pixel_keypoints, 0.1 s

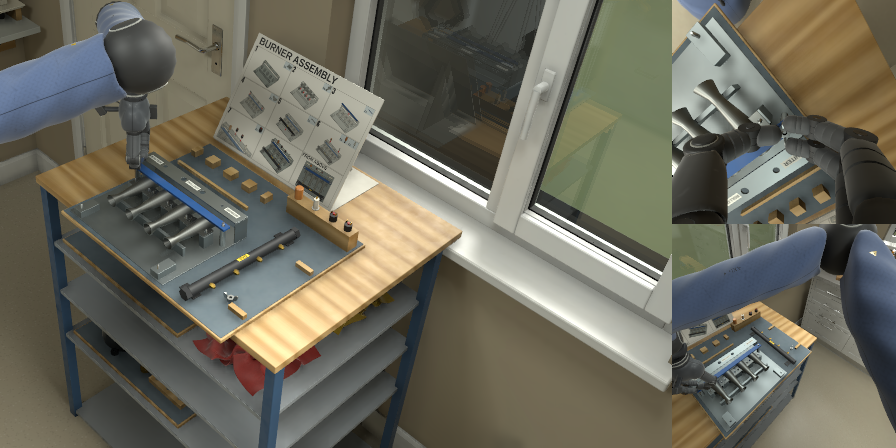R -471 -149 1946, -12 78 62, -9 -63 77, 2, tips 0 -14 159, 15 8 159, -15 12 160. Base. Camera 2131, 12 -77 -62

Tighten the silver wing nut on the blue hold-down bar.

R301341500301408502304403499t500519486i500487491m500482490 B500500500
